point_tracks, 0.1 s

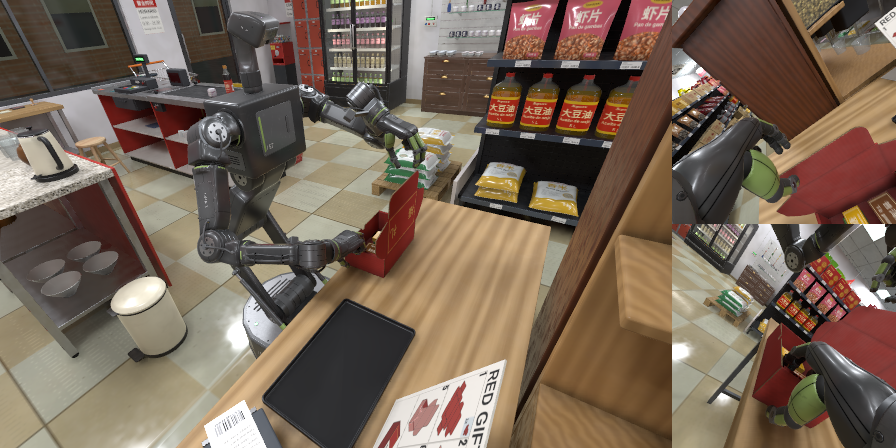R 52 94 985, 35 54 76, 51 -79 33, 58, tips 15 10 124, 24 83 125, 6 83 126, -10 40 66, -21 39 59. L 197 -169 886, 29 87 40, -77 -4 64, 40, tips 15 -19 124, 24 -74 125, 6 -74 125, -10 -40 66, -21 -39 60. Base. Camera 1477, -7 -83 -56
0: (338.5, 233.3, 0.893)
1: (345.6, 264.0, 0.972)
2: (357.9, 243.2, 0.998)
3: (0.015, 0.010, 0.124)
4: (0.024, 0.083, 0.125)
5: (0.006, 0.083, 0.126)
6: (-0.010, 0.040, 0.066)
7: (-0.021, 0.039, 0.059)
10: (396.8, 118.9, 0.839)
11: (396.2, 163.1, 0.906)
12: (415.9, 161.2, 0.867)
13: (0.015, -0.019, 0.124)
14: (0.024, -0.074, 0.125)
15: (0.006, -0.074, 0.125)
16: (-0.010, -0.040, 0.066)
17: (-0.021, -0.039, 0.060)
base: (0.000, 0.000, 0.000)

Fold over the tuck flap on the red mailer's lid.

0: (339.0, 236.1, 0.898)
1: (344.9, 266.4, 0.978)
2: (357.6, 245.8, 1.004)
4: (0.024, 0.084, 0.125)
6: (-0.010, 0.039, 0.067)
10: (395.8, 132.5, 0.838)
11: (395.2, 175.8, 0.904)
12: (414.9, 174.5, 0.866)
14: (0.023, -0.075, 0.125)
16: (-0.010, -0.040, 0.067)
17: (-0.021, -0.039, 0.059)
